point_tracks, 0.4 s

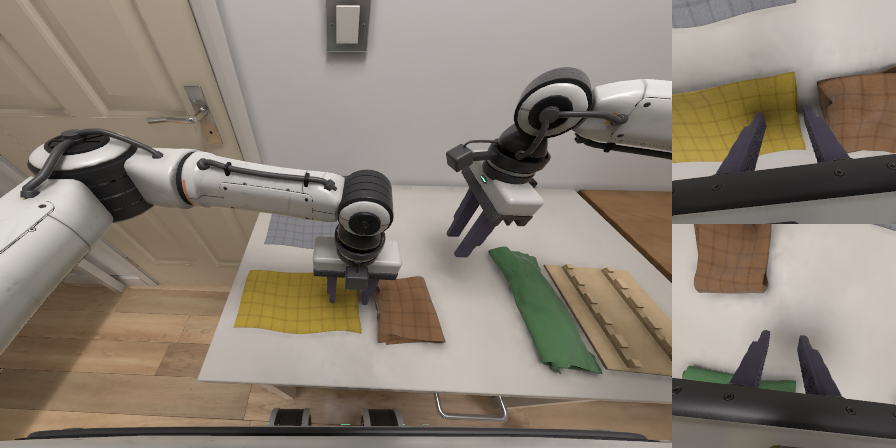R 246 34 450, 0 67 74, 3 -74 67, 40. L 26 147 456, -3 66 75, 100 5 0, 54. Base. Head 0 48. Camera 1260, 0 -67 -74
0: (488.3, 194.5, 0.360)
1: (462.9, 252.7, 0.429)
2: (452.9, 228.7, 0.470)
10: (353.5, 264.3, 0.367)
11: (366.1, 296.2, 0.456)
12: (329.7, 294.3, 0.456)
base: (0.000, 0.000, 0.000)
head: (0.002, 0.839)

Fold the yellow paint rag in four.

10: (350.9, 265.5, 0.372)
11: (364.0, 297.3, 0.461)
12: (327.9, 295.5, 0.461)
